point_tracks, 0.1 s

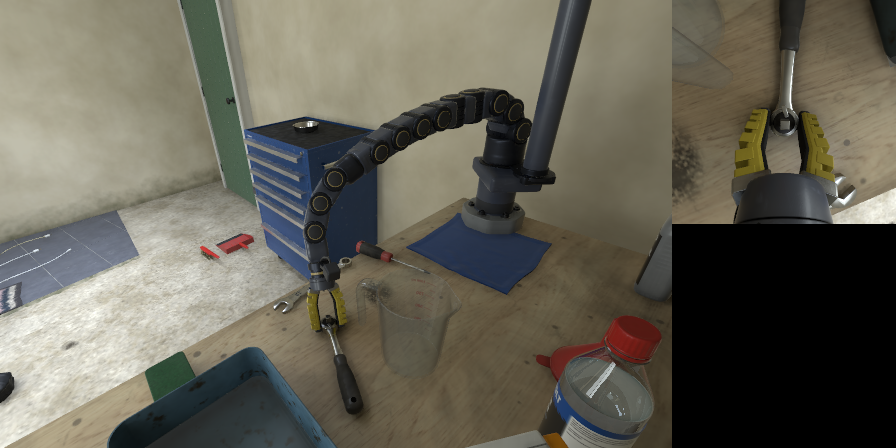R -15 189 641, 17 99 -4, -97 16 -18, 30. Camera 496, -6 -87 -49
0: (317.4, 258.6, 0.647)
1: (339.7, 316.3, 0.646)
2: (314.9, 321.5, 0.637)

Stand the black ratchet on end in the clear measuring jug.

0: (318.9, 254.2, 0.661)
1: (337.2, 311.8, 0.658)
2: (316.5, 315.2, 0.653)
